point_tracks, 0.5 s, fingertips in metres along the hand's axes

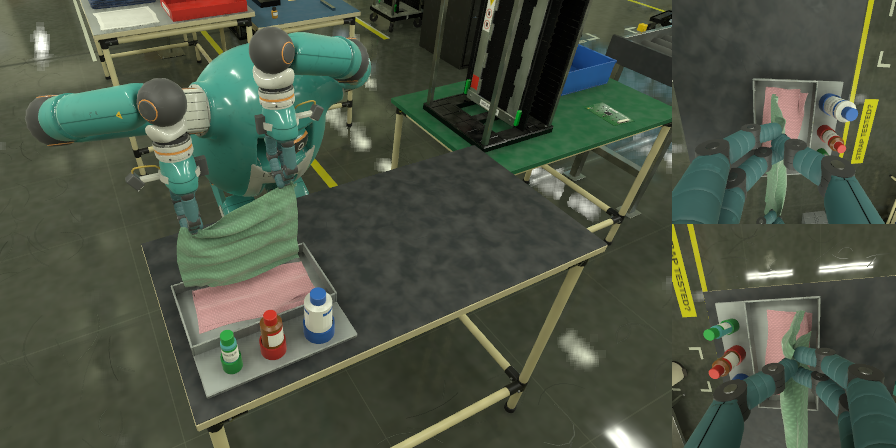R -255 9 872, 4 82 57, -44 -50 75, 0, tips 0 4 142, 12 17 144, -12 15 146. L -93 -83 911, 4 83 56, 44 49 -75, 0, tips 0 -3 143, 12 -10 144, -12 -1 146. Base. Camera 798, 1 -76 -66
0: (177.9, 168.5, 0.804)
1: (194.0, 230.7, 0.865)
2: (191.5, 225.1, 0.880)
3 thumb: (0.000, 0.004, 0.142)
4 index: (0.012, 0.017, 0.144)
5 middle: (-0.012, 0.015, 0.146)
10: (278.4, 117.5, 0.843)
11: (287.2, 180.7, 0.903)
12: (283.4, 176.1, 0.918)
13 thumb: (0.000, -0.003, 0.143)
14 index: (0.012, -0.010, 0.144)
15 middle: (-0.012, -0.001, 0.146)
base: (0.000, 0.000, 0.000)

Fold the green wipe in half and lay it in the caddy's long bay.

0: (179.3, 172.6, 0.808)
1: (195.3, 234.2, 0.869)
2: (192.8, 228.6, 0.884)
3 thumb: (0.000, 0.013, 0.137)
4 index: (0.012, 0.015, 0.143)
5 middle: (-0.012, 0.003, 0.142)
10: (278.5, 119.0, 0.844)
11: (287.4, 182.1, 0.904)
12: (283.4, 177.5, 0.919)
13 thumb: (0.000, -0.013, 0.137)
14 index: (0.012, -0.006, 0.143)
15 middle: (-0.012, 0.010, 0.141)
base: (0.000, 0.000, 0.001)
